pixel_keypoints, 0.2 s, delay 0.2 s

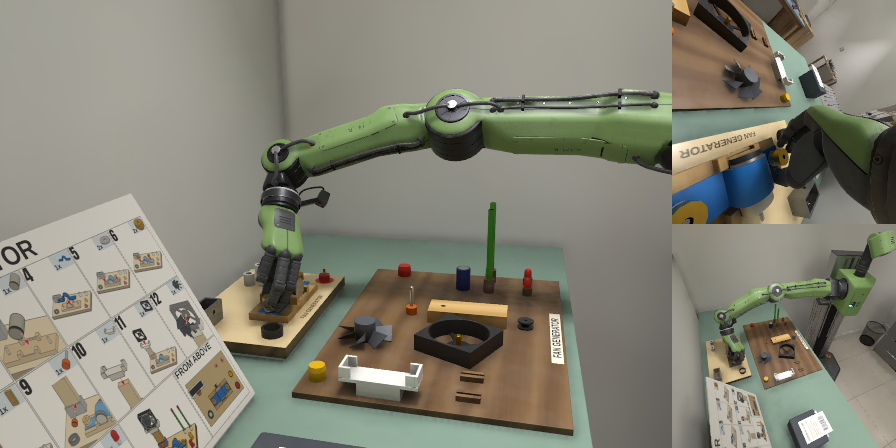R -102 113 984, -32 94 14, 29 24 -92, 32, tips 15 23 124, 24 70 125, 6 70 125, -10 40 66. Base. Camera 428, -3 -96 -27

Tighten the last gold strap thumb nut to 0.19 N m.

R465501512430598496440612504t500504500i500496500m500496500r500500500 B500500500
